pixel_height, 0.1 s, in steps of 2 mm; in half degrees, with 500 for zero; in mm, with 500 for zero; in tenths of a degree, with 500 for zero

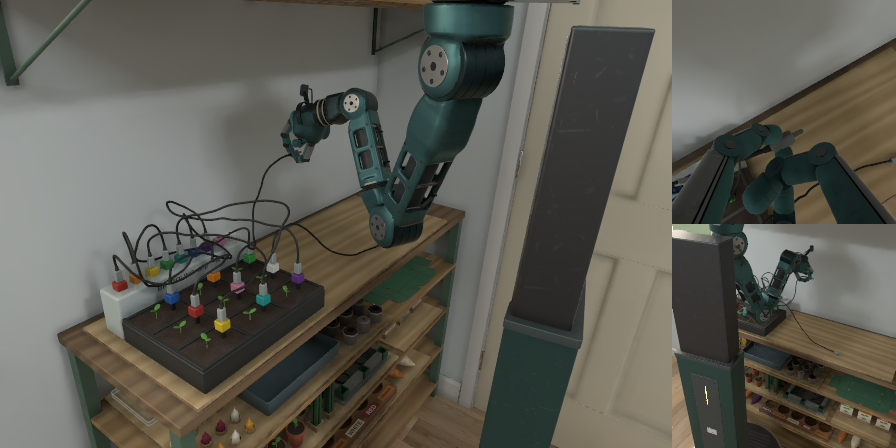R -91 312 1153, -35 73 59, 90 43 1, 15, tips 0 -11 154, -18 -11 99, -13 8 150. Base. Camera 1476, 1 41 91, 100 -3 0

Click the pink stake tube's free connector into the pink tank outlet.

R275147587493484514485t500518490i500500500m523487485 B500500500
